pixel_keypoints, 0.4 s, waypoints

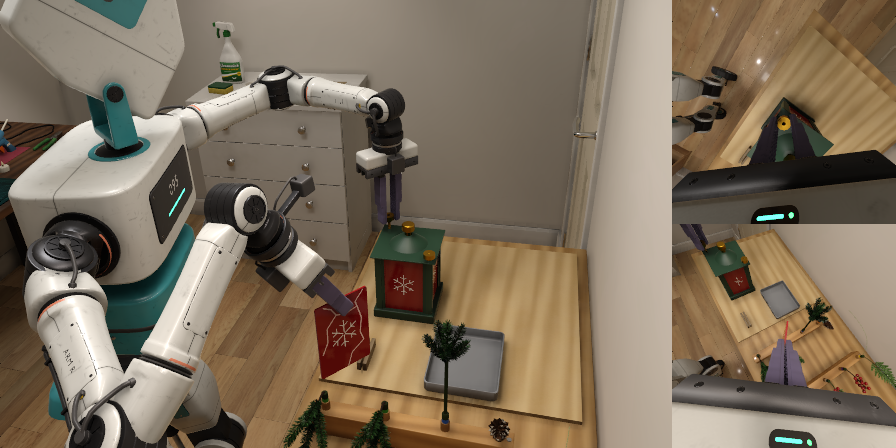R 7 120 964, 50 54 67, 57 37 -73, 2. L 119 -19 1445, 6 86 51, 88 -29 38, 22. Base. Camera 924, -7 -86 -50

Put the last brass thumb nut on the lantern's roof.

R461558500501613498507621502 L550424506555494502547497509 B500500500
